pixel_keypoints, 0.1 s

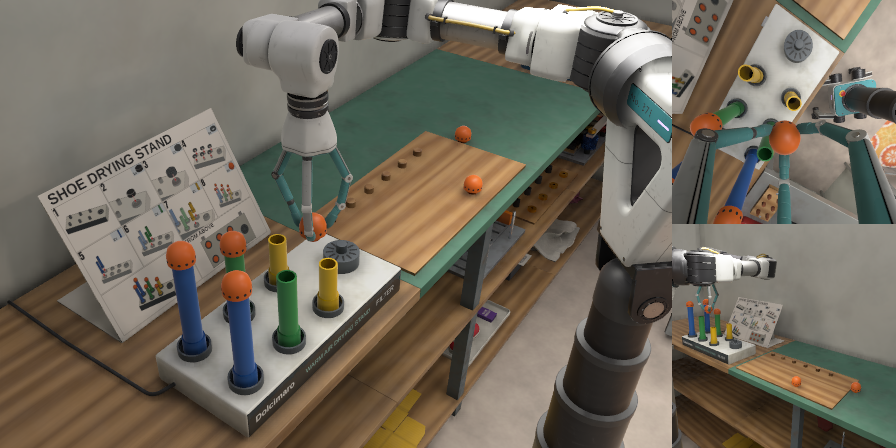R -38 3 1117, 1 83 56, 83 31 -46, 36, tips 0 -24 198, 22 13 199, -20 12 199. Base. Camera 1742, 1 -81 -58

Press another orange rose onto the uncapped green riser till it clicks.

R450423460444516459465528466t500512497i484490495m517489494
